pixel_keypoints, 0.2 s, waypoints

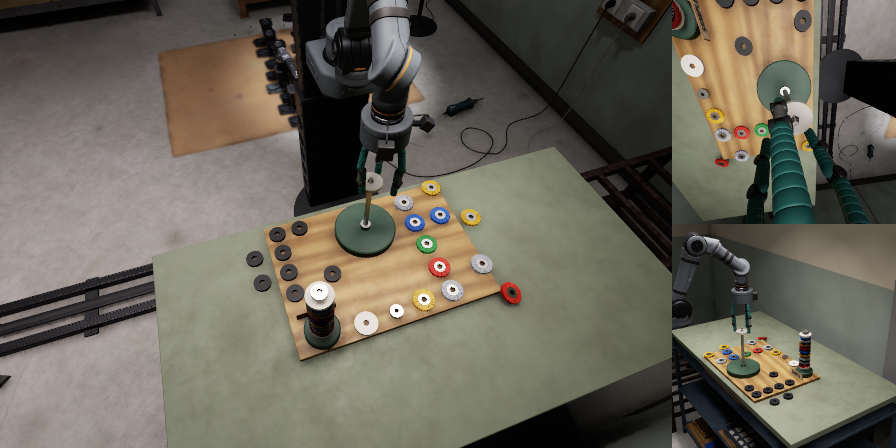R 98 -95 877, 0 56 83, -83 -46 32, 68. Base. Camera 914, 0 -56 -83

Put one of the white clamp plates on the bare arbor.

R545382503555449504526426501
